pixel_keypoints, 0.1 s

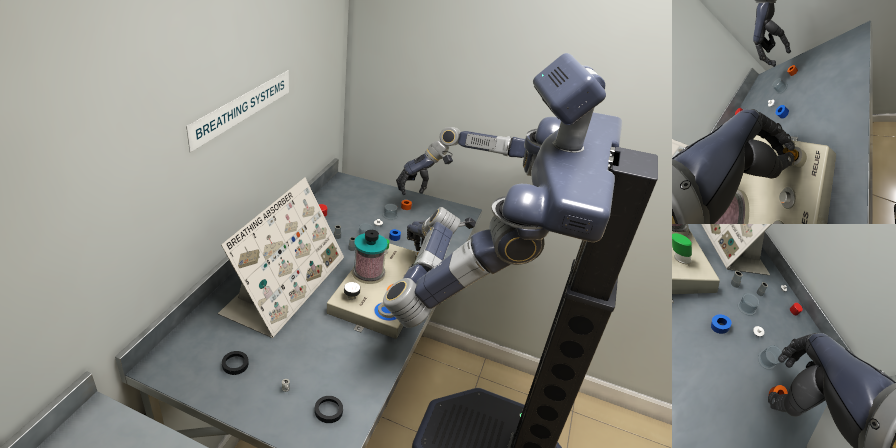R 280 -123 1989, -3 83 55, -100 0 -7, 49, tips 15 15 124, 24 79 125, 7 79 125, -10 40 66, -22 39 59. L 272 77 1727, -7 75 65, 23 65 -72, 0, tips 16 -40 124, 24 -55 125, 5 -53 125, -10 -43 56, -22 -42 51. Base. Camera 1928, 3 -83 -56

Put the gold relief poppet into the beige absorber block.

R579404500586448500565448500t500499500i500500500m500500500r500501500l500500499 L591495502t500487495i498506498m500507497r500500500l500500500 B500500500
